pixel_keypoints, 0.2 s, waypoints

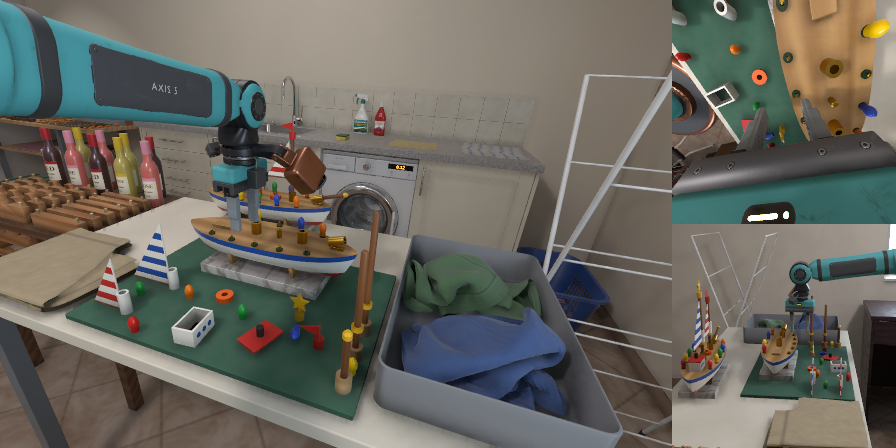R -187 -8 657, -5 92 40, 38 -35 85, 47. Base. Camera 443, 5 -92 -40

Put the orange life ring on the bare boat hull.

R388447485381542485404522486 B500500500
